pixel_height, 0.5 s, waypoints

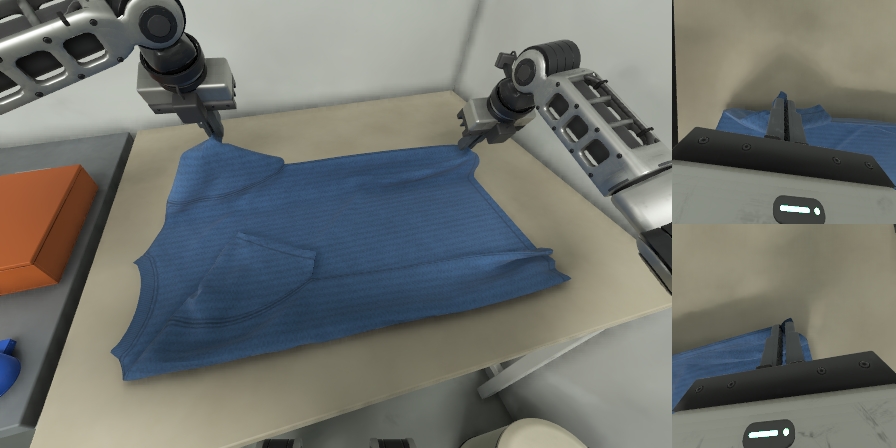R 274 340 533, -8 88 47, 98 0 18, 6. L -204 256 445, -6 90 44, 99 0 14, 3. Base. Head 0 48. Camera 857, 0 74 67, 100 0 0

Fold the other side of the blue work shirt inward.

R475144528503499501501 L208131624500497500497 B500500500
